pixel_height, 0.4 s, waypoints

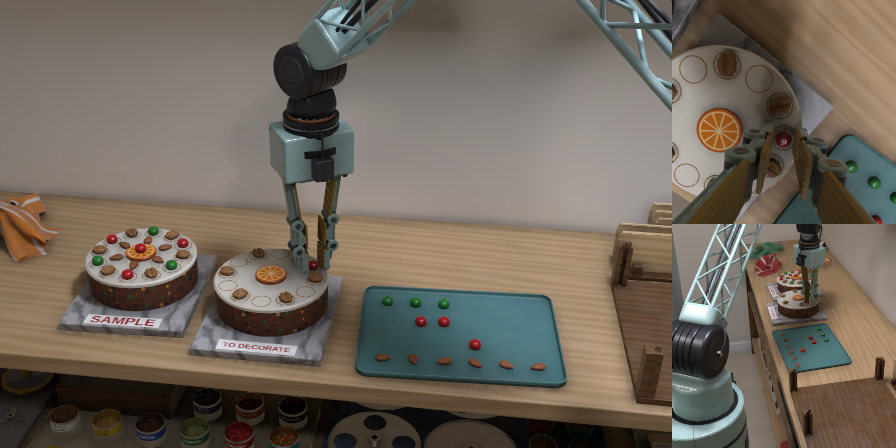R -40 785 1315, 0 100 0, 93 0 37, 25. Camera 883, 0 48 88, 100 0 0

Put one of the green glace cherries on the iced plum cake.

R315243122500500500506
